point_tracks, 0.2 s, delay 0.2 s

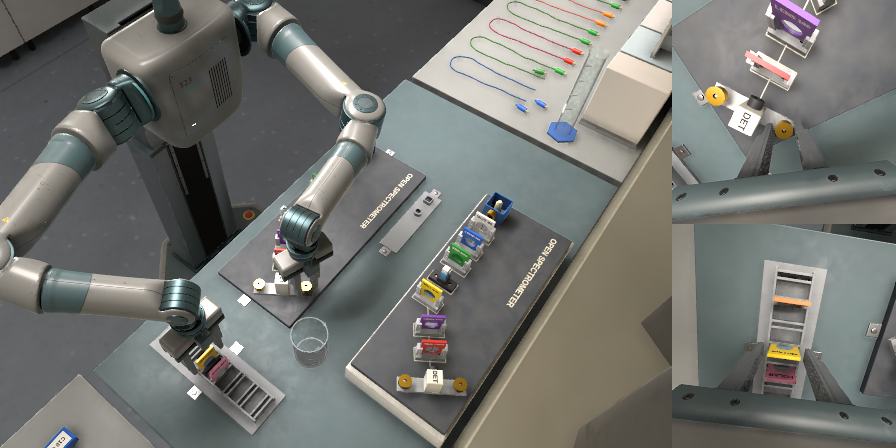R -290 292 1254, -1 57 82, 63 -64 45, 67. L -73 152 1372, 0 57 82, 84 -45 31, 34. Base. Camera 1243, 0 -57 -82
0: (193.6, 332.2, 1.155)
1: (189.8, 369.3, 1.234)
2: (218.3, 340.3, 1.273)
10: (302.9, 260.1, 1.273)
11: (314.5, 280.3, 1.380)
12: (295.6, 290.9, 1.364)
base: (0.000, 0.000, 0.000)

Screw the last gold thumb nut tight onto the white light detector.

0: (193.7, 332.2, 1.155)
1: (189.8, 369.2, 1.234)
2: (218.3, 340.3, 1.273)
10: (302.9, 260.3, 1.273)
11: (305.9, 275.9, 1.387)
12: (304.4, 295.5, 1.356)
